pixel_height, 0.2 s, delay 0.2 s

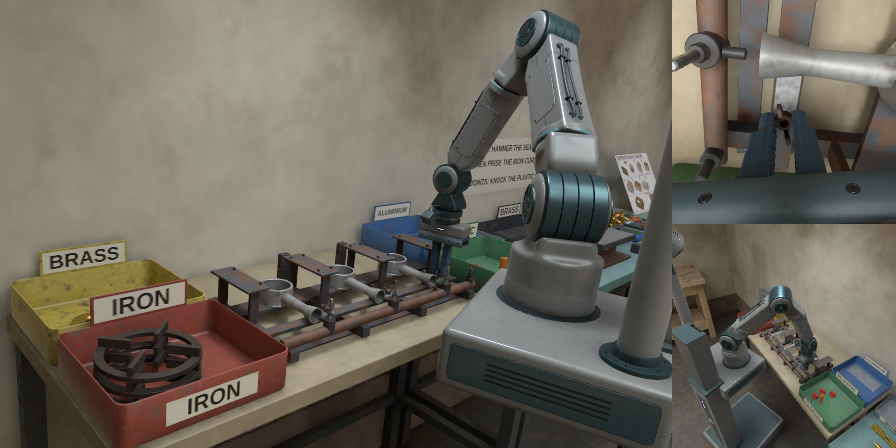R 289 440 1292, 0 100 1, -82 0 57, 13. Base. Camera 470, 2 26 97, 100 -9 0

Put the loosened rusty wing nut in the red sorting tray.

R438267033499497501487
